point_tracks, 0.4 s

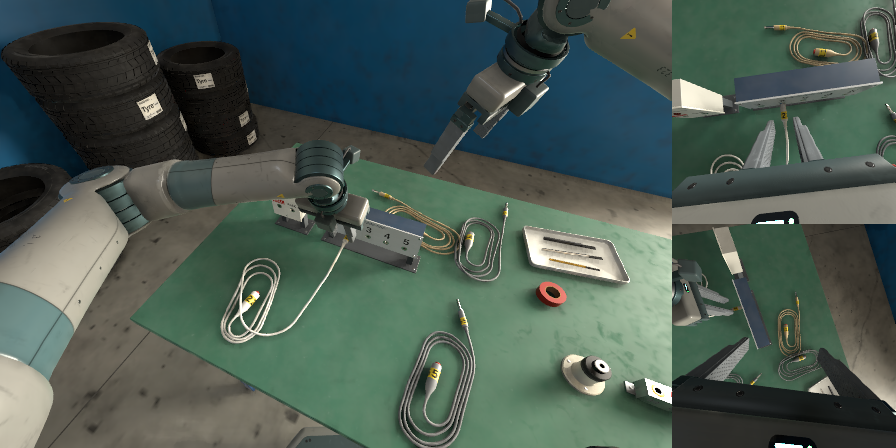R 222 -140 521, -9 38 92, 78 -55 30, 128. L 16 21 665, 16 39 91, 92 29 -28, 34. Base. Camera 648, 0 -66 -75
0: (497.6, 93.0, 0.411)
1: (429.6, 165.8, 0.499)
2: (483.0, 127.2, 0.544)
10: (333.4, 209.6, 0.556)
11: (352.8, 235.7, 0.657)
12: (331.2, 228.8, 0.673)
base: (0.000, 0.000, 0.000)

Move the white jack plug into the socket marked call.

0: (497.6, 93.0, 0.411)
1: (429.6, 165.8, 0.500)
2: (483.0, 127.3, 0.544)
10: (338.7, 215.1, 0.601)
11: (356.1, 238.7, 0.702)
12: (335.7, 232.1, 0.717)
